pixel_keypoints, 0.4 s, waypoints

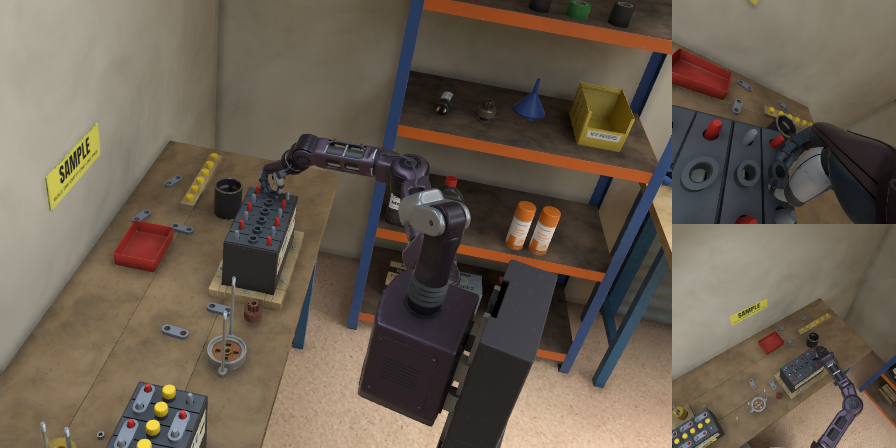R -169 -84 1847, -13 79 60, -72 -49 50, 20, tips 13 24 103, 19 57 104, 5 57 104, -8 34 53, -18 33 48. Base. Camera 2011, 13 -79 -59

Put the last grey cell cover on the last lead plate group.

R439389497440452498432443496t500502501i500499501m500500501r500500497l501501497 B500500500
